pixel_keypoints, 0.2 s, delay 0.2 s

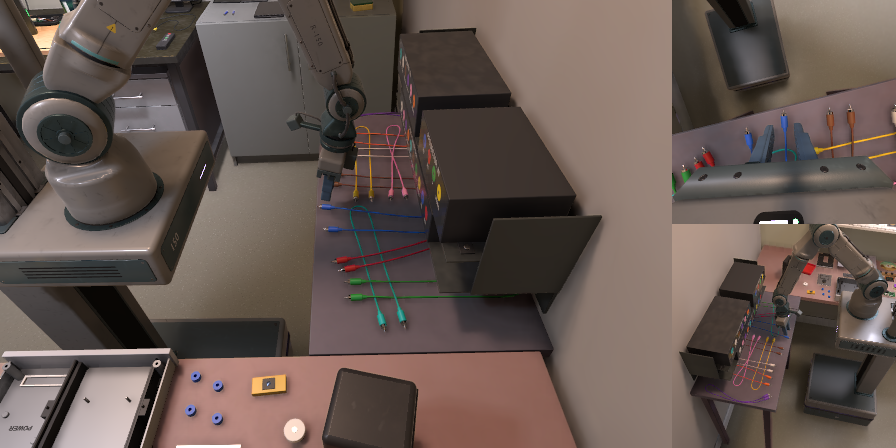R -18 -74 886, -15 68 72, 16 -70 70, 28. Base. Camera 1427, -4 -71 -70

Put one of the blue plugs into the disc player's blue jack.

R499388509489465509493444509
